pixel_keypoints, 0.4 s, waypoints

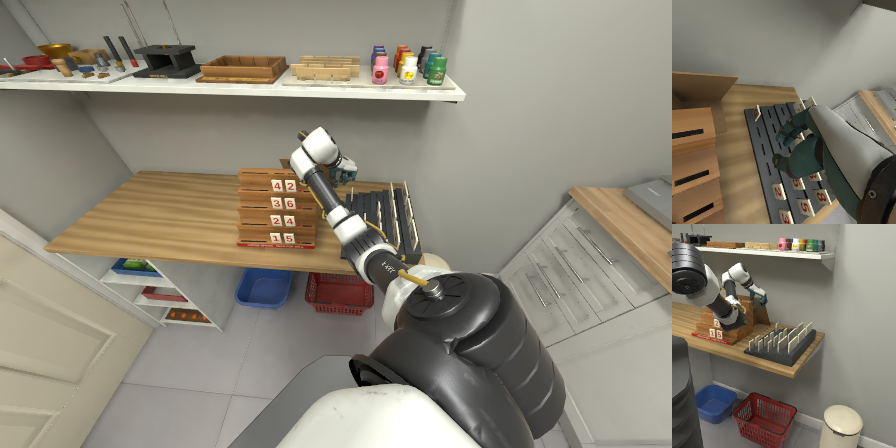R 11 -147 800, -7 63 78, 73 -50 47, 18, tips 15 31 124, 24 63 125, 6 64 126, -10 40 66, -22 39 59. Base. Head -45 46. Camera 686, 0 -69 -72

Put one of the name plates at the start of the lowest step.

R540406535529450534542448520t500500500i500501500m500500500r500500500l501500499 B500500500 E501500
